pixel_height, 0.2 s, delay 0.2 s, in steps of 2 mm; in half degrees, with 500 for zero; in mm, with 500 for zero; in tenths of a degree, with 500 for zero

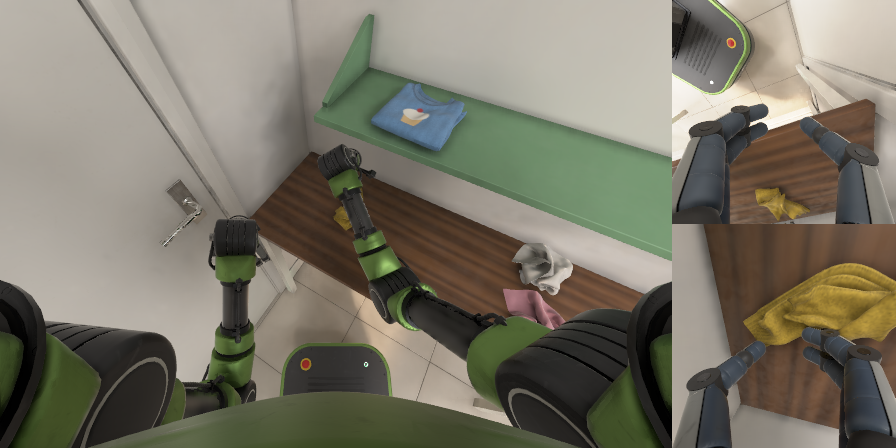R 50 657 563, 9 98 20, -38 22 -90, 40, tips 0 -29 145, 12 28 147, -12 28 146. L -225 654 311, 4 100 7, -55 -4 83, 34, tips 0 26 145, 12 -25 146, -12 -25 146. Base. Camera 1531, 0 85 52, 100 0 0

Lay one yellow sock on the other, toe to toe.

R342190444513529493501t500500500i500500500m500500500 L257250439500500500499t500501500i500500500m500500500 B500500500
